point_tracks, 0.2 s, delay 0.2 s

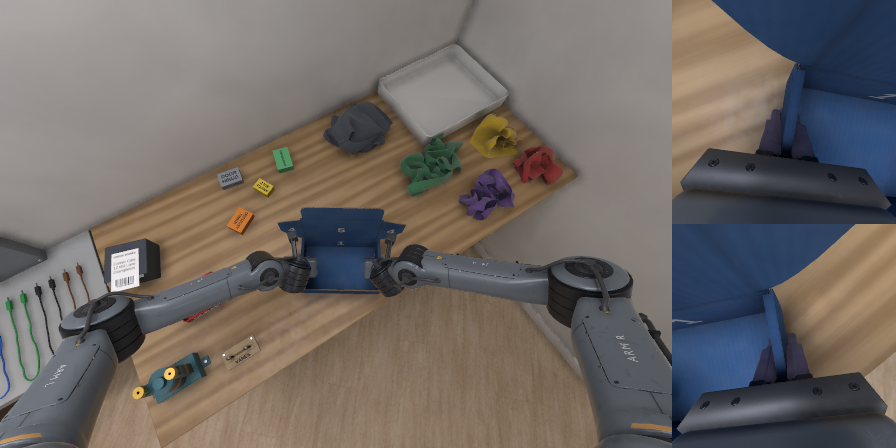R 126 117 894, 1 -5 100, 100 2 -1, 14. L -99 114 899, 1 -4 100, 100 2 -1, 13. Base. Head 0 69. Camera 900, 0 -36 -93
0: (381.9, 269.3, 0.774)
1: (370.6, 260.9, 0.894)
2: (381.7, 261.2, 0.893)
10: (297.8, 267.3, 0.779)
11: (308.4, 260.0, 0.899)
12: (297.7, 259.8, 0.899)
base: (0.000, 0.000, 0.000)
head: (0.000, 1.200)

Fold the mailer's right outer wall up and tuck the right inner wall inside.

0: (382.3, 270.3, 0.776)
1: (365.9, 261.6, 0.896)
2: (387.5, 262.3, 0.895)
10: (297.7, 268.8, 0.778)
11: (313.7, 261.2, 0.898)
12: (292.2, 260.7, 0.898)
